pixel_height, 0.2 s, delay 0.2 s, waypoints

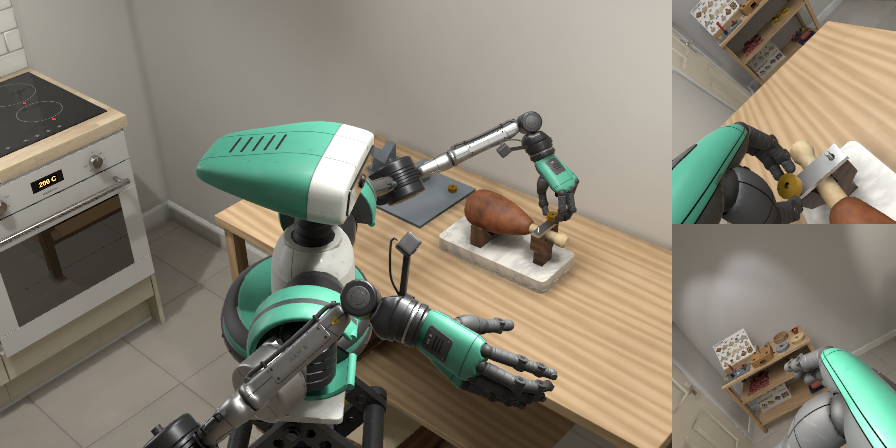R 197 791 856, 90 38 22, 26 -8 -96, 96, tips 15 -12 123, 21 106 124, 4 106 125, -13 107 122, -28 104 102. L 437 1170 1726, 0 100 0, -61 0 80, 24, tips 15 -27 124, 24 -66 125, 6 -66 125, -9 -40 58, -22 -40 53. Base. Camera 1325, -3 56 83, 100 6 0

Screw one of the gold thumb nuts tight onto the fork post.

R524349534 L552213156500456500506t500503500i500497500m500497500r500500500l501500500 B500500500
